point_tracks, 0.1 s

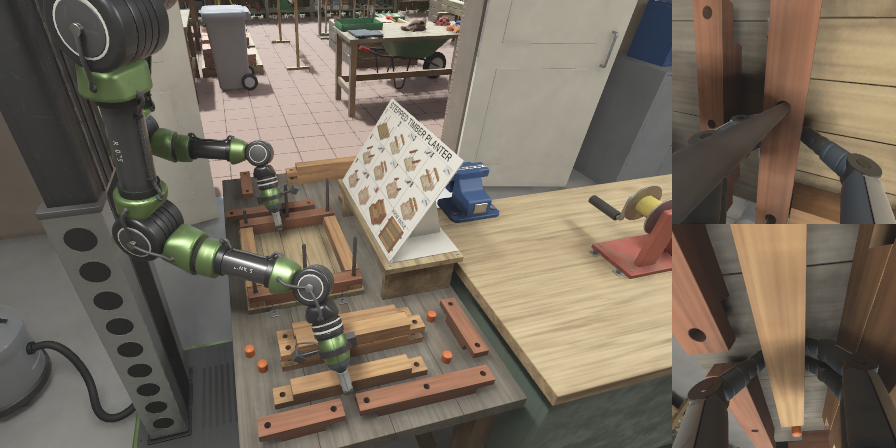R 19 328 873, 20 76 62, -25 -57 78, 31, tips 0 -24 144, 12 25 147, -12 25 147. L -183 -9 1300, 7 63 78, 26 74 -62, 32, tips 0 25 144, 12 -25 146, -12 -25 146. Base. Camera 1626, 1 -81 -59
0: (332.6, 344.1, 0.799)
1: (347.2, 387.5, 0.852)
2: (340.8, 366.7, 0.893)
3: (0.000, -0.024, 0.144)
4: (0.012, 0.025, 0.147)
5: (-0.012, 0.025, 0.147)
10: (270.0, 194.3, 1.207)
11: (278.7, 226.2, 1.283)
12: (275.8, 214.1, 1.316)
13: (0.000, 0.025, 0.144)
14: (0.012, -0.025, 0.146)
15: (-0.012, -0.025, 0.146)
base: (0.000, 0.000, 0.000)

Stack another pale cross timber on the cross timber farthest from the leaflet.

0: (332.6, 343.9, 0.799)
1: (346.2, 384.1, 0.858)
2: (341.6, 369.5, 0.887)
3: (0.000, 0.009, 0.129)
4: (0.012, -0.004, 0.135)
5: (-0.012, -0.002, 0.136)
10: (270.1, 196.6, 1.212)
11: (278.4, 226.5, 1.293)
12: (276.4, 217.9, 1.316)
13: (0.000, -0.007, 0.130)
14: (0.012, 0.002, 0.135)
15: (-0.012, 0.002, 0.135)
